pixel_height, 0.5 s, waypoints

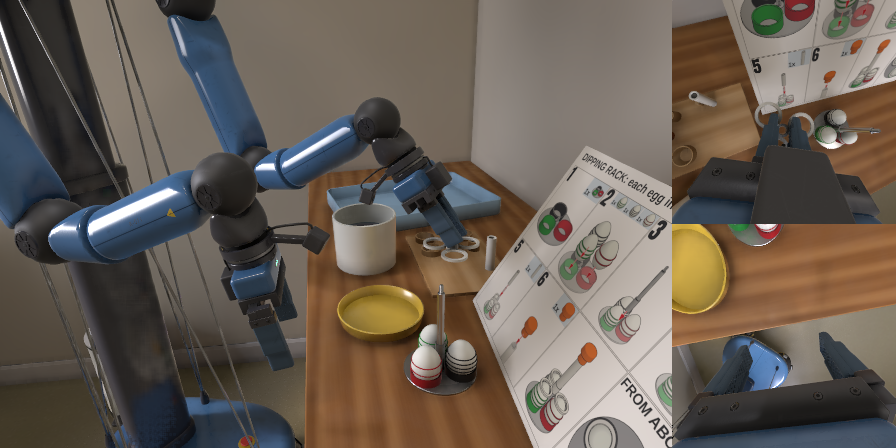R -99 366 495, 19 98 2, 4 1 -100, 94. L 171 309 654, 51 82 -27, -47 0 -89, 18. Base. Camera 463, -3 39 92, 100 7 0

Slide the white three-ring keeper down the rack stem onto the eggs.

R283333097 L446242193500568500496 B500500500
